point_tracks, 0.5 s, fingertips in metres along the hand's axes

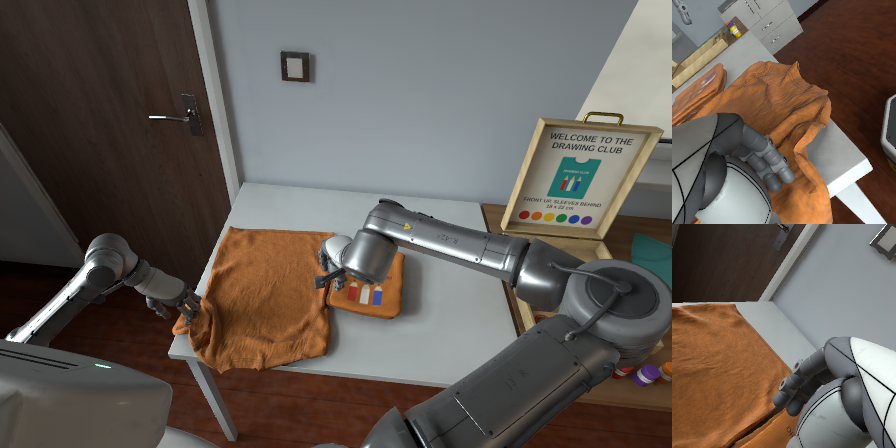R -8 117 843, -7 66 75, -32 -73 60, 41, tips 14 22 134, 25 79 136, 6 80 135, -11 80 131. L -402 235 939, -5 72 70, -99 -10 4, 41, tips 14 -22 134, 24 -79 135, 7 -79 135, -11 -80 131. Base. Camera 863, 4 -72 -70
0: (335.1, 242.0, 0.753)
1: (335.8, 285.7, 0.825)
2: (327.3, 263.8, 0.862)
3 thumb: (0.014, 0.022, 0.134)
4 index: (0.025, 0.079, 0.136)
5 middle: (0.006, 0.080, 0.135)
6 ring: (-0.011, 0.080, 0.131)
10: (162.9, 287.5, 0.855)
11: (164.4, 314.4, 0.940)
12: (187.8, 317.0, 0.937)
13 thumb: (0.014, -0.022, 0.134)
14 index: (0.024, -0.079, 0.135)
15 middle: (0.007, -0.079, 0.135)
16 ring: (-0.011, -0.080, 0.131)
base: (0.000, 0.000, 0.000)

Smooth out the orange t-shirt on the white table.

0: (335.1, 242.0, 0.753)
1: (335.8, 285.7, 0.825)
2: (327.2, 263.8, 0.862)
10: (161.3, 288.4, 0.859)
11: (162.8, 315.0, 0.944)
12: (186.3, 317.6, 0.942)
15 middle: (0.007, -0.080, 0.135)
